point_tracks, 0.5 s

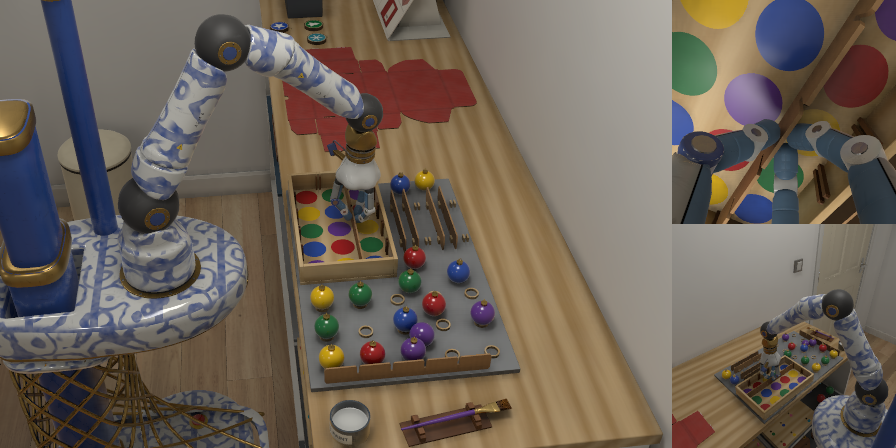R 39 -21 1833, -6 77 63, 99 -3 13, 6, tips 0 -12 147, 7 7 146, -9 7 145. Base. Camera 1191, 0 -78 -63
0: (357.9, 166.9, 1.757)
1: (347.4, 213.2, 1.831)
2: (359.7, 212.8, 1.834)
3: (0.000, -0.012, 0.147)
4: (0.007, 0.007, 0.146)
5: (-0.009, 0.007, 0.145)
base: (0.000, 0.000, 0.000)

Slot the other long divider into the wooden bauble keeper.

0: (358.0, 160.7, 1.745)
1: (342.4, 207.6, 1.818)
2: (364.9, 207.1, 1.824)
3: (0.000, -0.024, 0.147)
4: (0.020, 0.012, 0.147)
5: (-0.020, 0.012, 0.146)
